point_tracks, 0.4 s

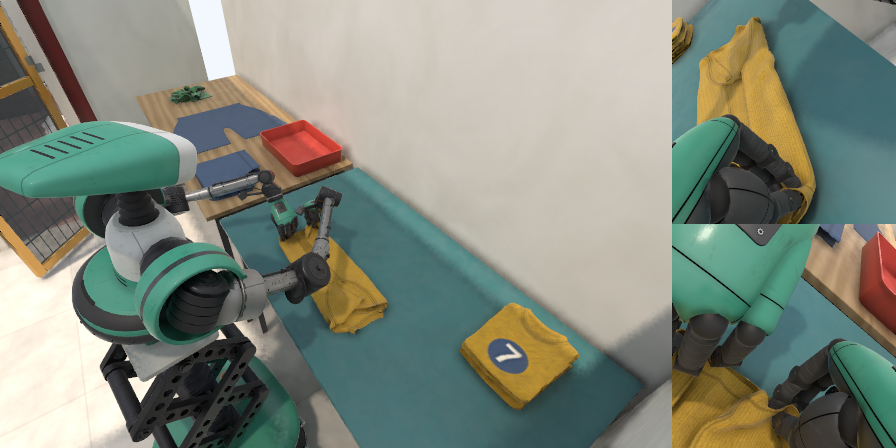R -86 6 1332, 2 75 66, -54 -55 64, 0, tips 13 45 122, 22 54 126, 4 55 125, -12 48 122, -28 50 109. L -191 45 1287, 1 75 66, -56 -54 63, 0, tips 15 -41 125, 21 -54 126, 5 -48 123, -13 -47 121, -28 -49 110. Base. Camera 1717, -2 -75 -66
0: (310.0, 199.1, 1.253)
1: (313.4, 226.2, 1.326)
2: (310.8, 223.2, 1.339)
3: (0.013, 0.045, 0.122)
4: (0.022, 0.054, 0.126)
5: (0.004, 0.055, 0.125)
6: (-0.012, 0.048, 0.122)
7: (-0.028, 0.050, 0.109)
10: (278.1, 209.7, 1.208)
11: (280.8, 234.0, 1.294)
12: (283.4, 237.1, 1.281)
13: (0.015, -0.041, 0.125)
14: (0.021, -0.054, 0.126)
15: (0.005, -0.048, 0.123)
16: (-0.013, -0.047, 0.121)
17: (-0.028, -0.049, 0.110)
base: (0.000, 0.000, 0.000)

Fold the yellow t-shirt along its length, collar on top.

0: (310.9, 196.1, 1.237)
1: (314.3, 223.7, 1.310)
2: (311.6, 220.7, 1.323)
3: (0.020, 0.073, 0.107)
4: (0.019, 0.033, 0.116)
5: (0.005, 0.046, 0.120)
10: (278.5, 206.8, 1.192)
11: (281.1, 231.6, 1.277)
12: (283.8, 234.8, 1.264)
13: (0.020, -0.078, 0.104)
14: (0.019, -0.032, 0.116)
15: (0.005, -0.042, 0.120)
16: (-0.013, -0.048, 0.121)
17: (-0.028, -0.050, 0.110)
